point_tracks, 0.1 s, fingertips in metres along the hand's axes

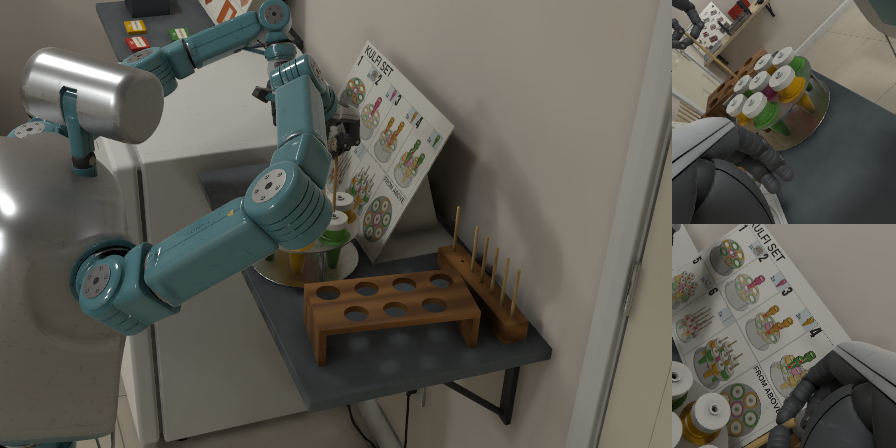R 4 -112 1714, 2 82 58, 67 -44 60, 0, tips 18 35 106, 19 53 107, 6 44 69. L -112 -197 2039, -3 85 53, -31 -51 80, 54, tips 15 -12 124, 22 -81 125, 4 -81 125. Base. Camera 1055, 3 -85 -53
0: (335.8, 95.7, 1.644)
1: (333.3, 160.1, 1.708)
2: (341.0, 155.4, 1.720)
3 thumb: (0.018, 0.035, 0.106)
4 index: (0.019, 0.053, 0.107)
5 middle: (0.006, 0.044, 0.069)
10: (280.6, 72.5, 1.976)
11: (275.5, 119.0, 2.069)
12: (285.3, 134.8, 2.010)
13 thumb: (0.015, -0.012, 0.124)
14 index: (0.022, -0.081, 0.125)
15 middle: (0.004, -0.081, 0.125)
base: (0.000, 0.000, 0.000)

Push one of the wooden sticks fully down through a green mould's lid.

0: (334.5, 96.7, 1.646)
1: (333.0, 160.5, 1.711)
2: (340.7, 155.6, 1.722)
3 thumb: (0.018, 0.036, 0.105)
5 middle: (0.006, 0.044, 0.070)
10: (280.6, 72.4, 1.976)
11: (275.5, 118.9, 2.069)
12: (285.3, 134.7, 2.009)
13 thumb: (0.015, -0.011, 0.124)
15 middle: (0.004, -0.082, 0.125)
